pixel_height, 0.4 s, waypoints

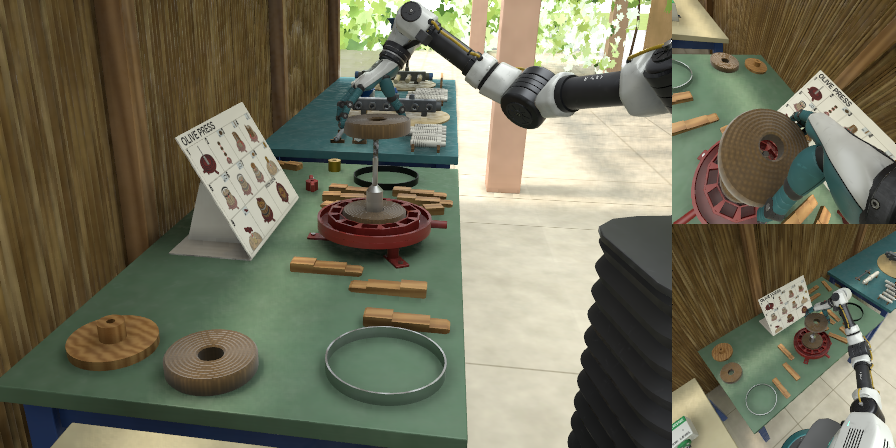R 83 286 1358, 6 98 -16, -94 0 -34, 96, tips 16 -25 117, 22 122 114, 4 116 120, -12 112 119, -28 108 100. Base. Camera 560, 0 36 93, 100 0 0

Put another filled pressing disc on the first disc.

R372141231500501500500t498526508i497466510m502475504l500501499 B500500500
